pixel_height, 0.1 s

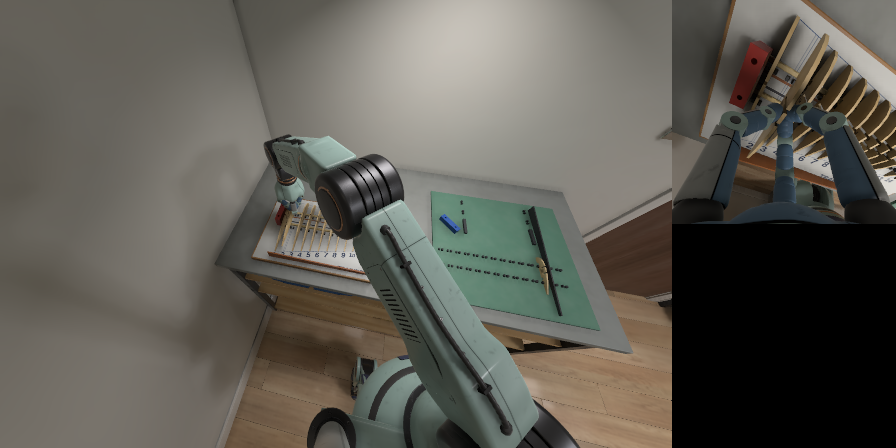R -153 643 484, -5 100 1, 98 5 -21, 1, tips 0 -10 147, 7 5 145, -6 5 145. Base. Camera 737, 0 84 54, 100 0 0

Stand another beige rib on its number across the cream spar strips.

R293208086500500501502t500519489i492487492m508485491 B500500500
